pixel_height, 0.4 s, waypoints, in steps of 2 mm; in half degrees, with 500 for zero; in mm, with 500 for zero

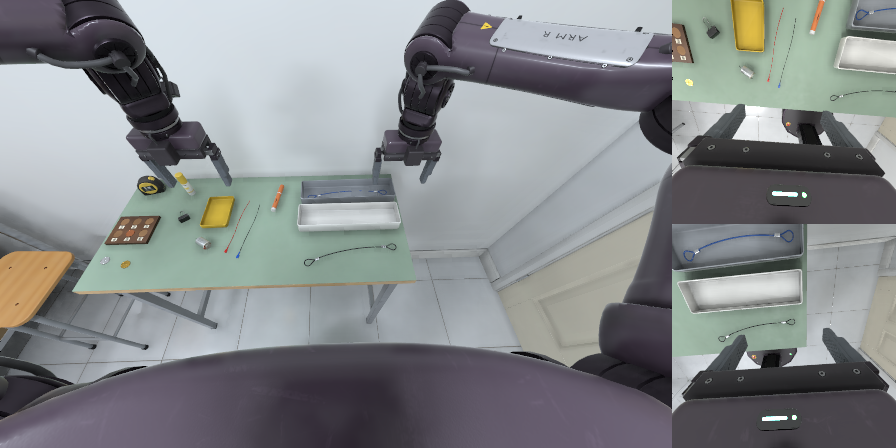R 159 397 409, 0 100 0, 100 0 3, 110. L -294 344 348, 0 100 0, 100 0 3, 110. Camera 1441, 0 83 56, 100 0 0

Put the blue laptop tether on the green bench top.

R385166520508461508460 L198179549
